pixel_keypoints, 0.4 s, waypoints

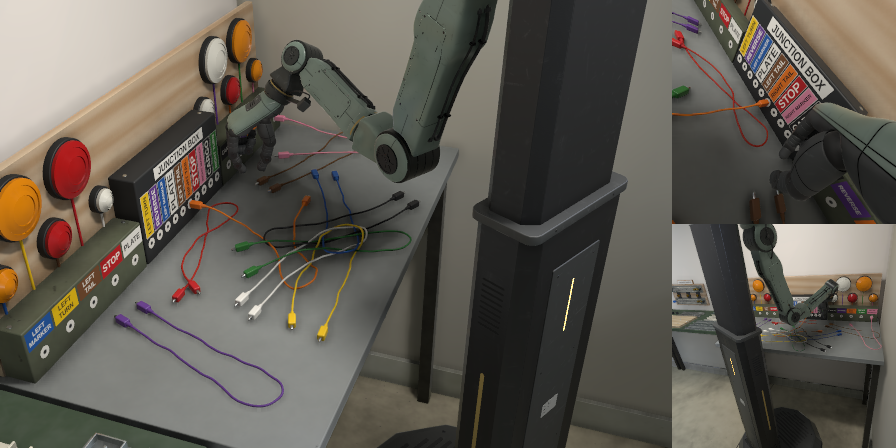R -187 -131 1706, 0 83 56, -98 10 -14, 10, tips 20 36 148, 21 77 150, 8 52 89, -13 48 80. Base. Camera 880, -1 -84 -54

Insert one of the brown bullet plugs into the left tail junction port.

R428323538435401519420399526t500500500i500500500m500500500r500500499 B500500500
